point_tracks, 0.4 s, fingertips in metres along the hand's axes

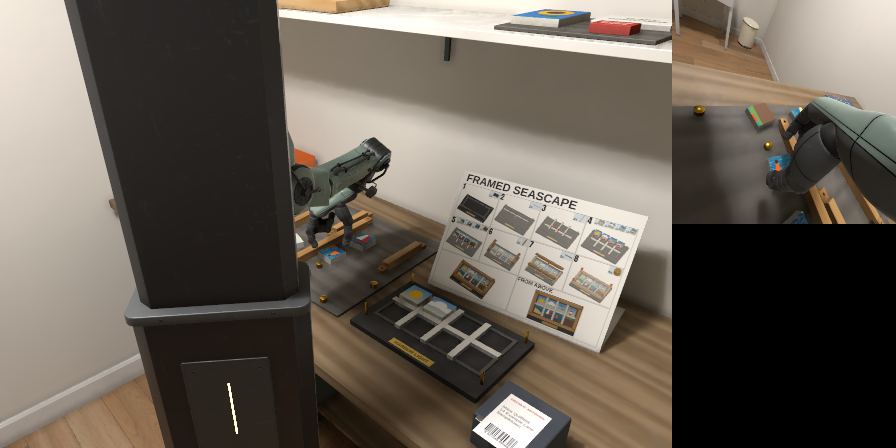R -16 47 1402, 6 89 46, -100 4 4, 41, tips 19 15 149, 19 97 150, 8 53 89, -13 48 79. Base. Camera 782, -3 -88 -47
0: (326.1, 199.6, 1.347)
1: (340.4, 240.0, 1.400)
2: (317.6, 241.0, 1.403)
3 thumb: (0.019, 0.015, 0.149)
4 index: (0.019, 0.097, 0.150)
5 middle: (0.008, 0.053, 0.089)
6 ring: (-0.013, 0.048, 0.079)
base: (0.000, 0.000, 0.000)

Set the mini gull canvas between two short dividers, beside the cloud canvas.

0: (301.0, 190.0, 1.403)
1: (314.9, 227.6, 1.466)
2: (293.2, 231.0, 1.454)
